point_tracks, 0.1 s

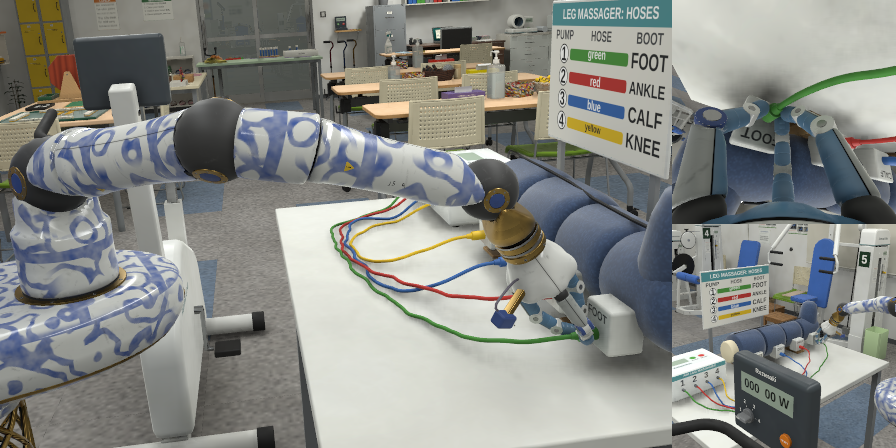R 323 138 919, 56 72 41, -21 -36 91, 9, tips 0 -28 144, 5 1 147, -5 0 147. Base. Camera 480, -6 -95 -30
0: (534.2, 263.7, 0.869)
1: (578.9, 330.2, 0.905)
2: (567.6, 319.4, 0.932)
3: (0.000, -0.028, 0.144)
4: (0.005, 0.001, 0.147)
5: (-0.005, 0.000, 0.147)
base: (0.000, 0.000, 0.000)

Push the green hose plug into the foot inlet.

0: (533.8, 263.9, 0.868)
1: (581.5, 333.5, 0.897)
2: (564.2, 317.1, 0.938)
3: (0.000, -0.048, 0.143)
4: (0.007, 0.004, 0.146)
5: (-0.006, 0.004, 0.146)
